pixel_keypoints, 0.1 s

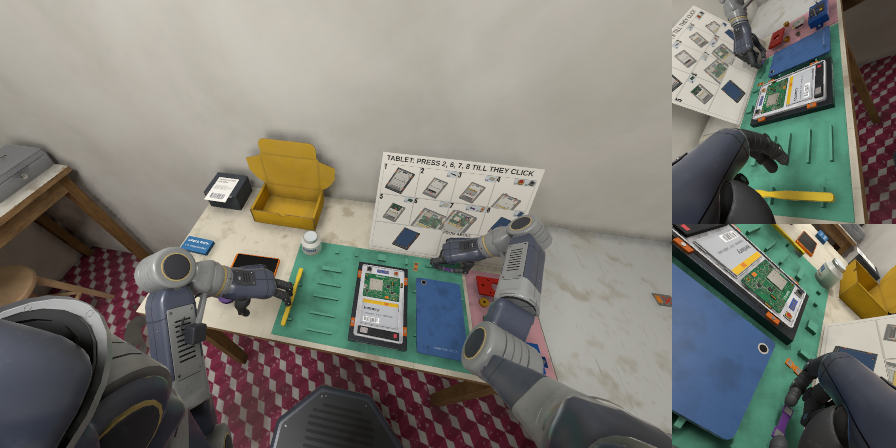R 327 136 760, 1 59 81, -97 -17 14, 17, tips 17 24 107, 17 68 108, 7 44 65, -10 42 58, -22 41 52. L -158 186 587, 1 63 78, -94 26 -20, 78, tips 15 0 124, 24 -93 125, 6 -93 125, -10 -40 66, -21 -39 60. Base. Camera 696, 0 -63 -78

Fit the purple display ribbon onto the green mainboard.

R621533478610566482602564479t500503499i500496498m500500500r500500500l501500500 L417584500406631499452609501t500500500i500500500m500499500r500500500l500500500 B500500500
